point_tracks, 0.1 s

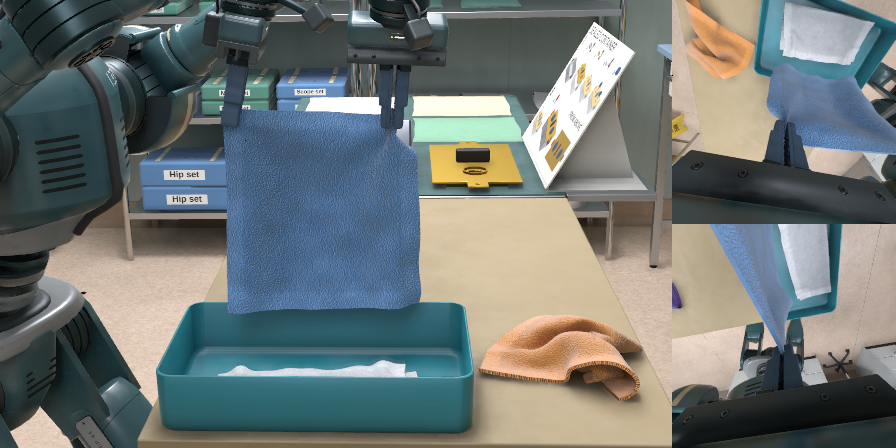R -123 -128 1205, -18 93 31, -2 31 -95, 3. L 66 -127 1208, -3 86 51, -100 -4 1, 4. Base. Camera 576, -3 -95 -32
0: (246.4, 12.1, 1.169)
1: (231.6, 112.1, 1.216)
2: (229.3, 116.1, 1.194)
10: (397.1, 17.2, 1.147)
11: (381.1, 115.0, 1.208)
12: (401.1, 115.7, 1.208)
base: (0.000, 0.000, 0.000)

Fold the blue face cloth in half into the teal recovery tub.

0: (243.6, 21.2, 1.163)
1: (229.0, 120.7, 1.212)
2: (226.9, 124.8, 1.193)
10: (395.5, 26.2, 1.144)
11: (380.9, 123.7, 1.205)
12: (398.3, 124.5, 1.205)
